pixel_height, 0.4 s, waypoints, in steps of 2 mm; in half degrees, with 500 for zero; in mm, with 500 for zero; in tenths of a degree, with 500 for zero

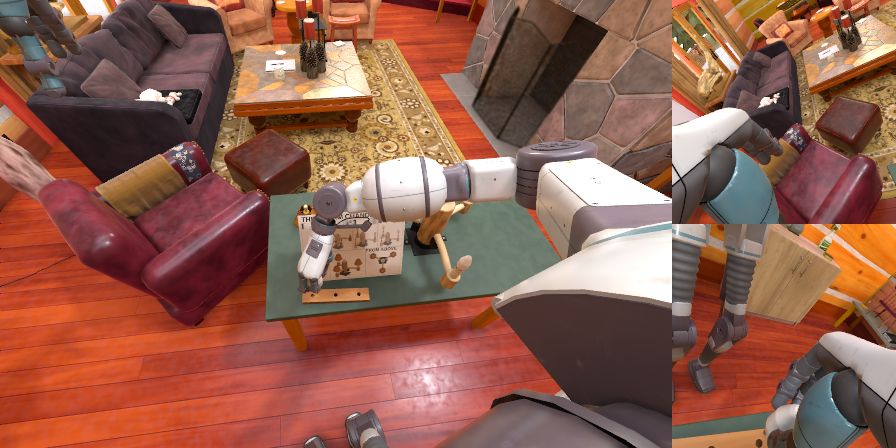R -52 712 324, -2 100 1, -51 0 -86, 21, tips 21 37 153, 33 78 155, 9 79 154. L -411 177 427, 0 100 0, 41 0 -91, 119, tips 22 14 152, 30 -130 154, 6 -130 154. Base. Camera 1512, 0 81 59, 100 0 0

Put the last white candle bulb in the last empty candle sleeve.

R344268430500439498486t501509498i499495499m500496499 L058061668 B500500500
